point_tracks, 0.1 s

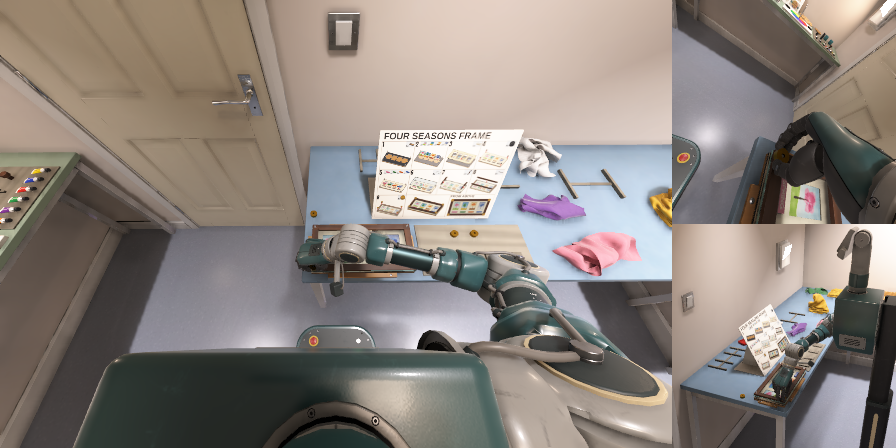R -69 131 680, 0 46 89, -98 -16 8, 15, tips 15 32 124, 23 60 125, 6 64 125, -10 40 64, -21 40 58. Base. Head 0 62. Camera 1495, 0 -47 -88
0: (308.3, 252.6, 0.574)
1: (318.1, 267.3, 0.679)
2: (306.7, 265.3, 0.682)
3: (0.015, 0.032, 0.124)
4: (0.023, 0.060, 0.125)
5: (0.006, 0.064, 0.125)
6: (-0.010, 0.040, 0.064)
7: (-0.021, 0.040, 0.058)
base: (0.000, 0.000, 0.000)
head: (0.001, 1.081)

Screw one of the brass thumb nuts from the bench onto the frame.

0: (307.9, 252.5, 0.573)
1: (315.0, 267.6, 0.678)
2: (308.9, 265.0, 0.681)
3: (0.017, 0.051, 0.117)
4: (0.022, 0.051, 0.122)
5: (0.005, 0.052, 0.121)
6: (-0.010, 0.040, 0.061)
7: (-0.021, 0.040, 0.056)
